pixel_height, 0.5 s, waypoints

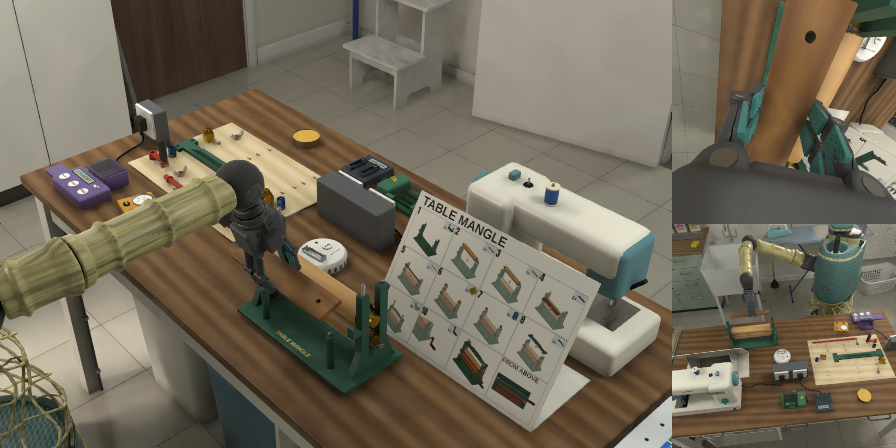R -124 1000 1294, 22 96 20, 70 -29 65, 55. Base. Camera 1204, -1 57 82, 100 1 0

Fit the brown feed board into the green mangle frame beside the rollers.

R276288158500500500490 B500500500
